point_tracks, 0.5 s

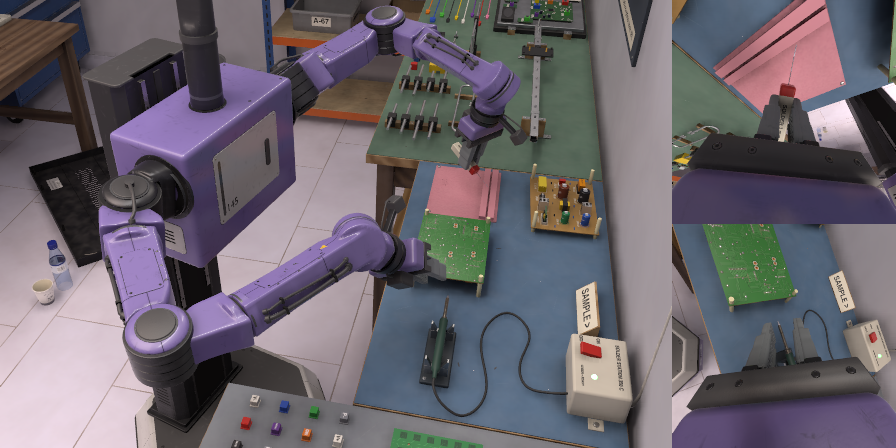R 168 87 1275, 64 28 72, 77 -20 -60, 28. L 294 -141 1597, -13 65 75, -82 35 -45, 17. Base. Camera 1748, -1 -80 -60
0: (390.5, 255.3, 1.189)
1: (418.8, 274.4, 1.289)
2: (441.7, 270.0, 1.261)
10: (483.0, 117.8, 1.508)
11: (461.6, 161.8, 1.589)
12: (473.9, 156.6, 1.605)
base: (0.000, 0.000, 0.000)

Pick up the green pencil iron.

0: (436.8, 312.5, 1.080)
1: (428.5, 305.6, 1.202)
2: (457.3, 309.5, 1.191)
10: (483.2, 117.9, 1.508)
11: (464.5, 160.7, 1.593)
12: (471.2, 157.9, 1.602)
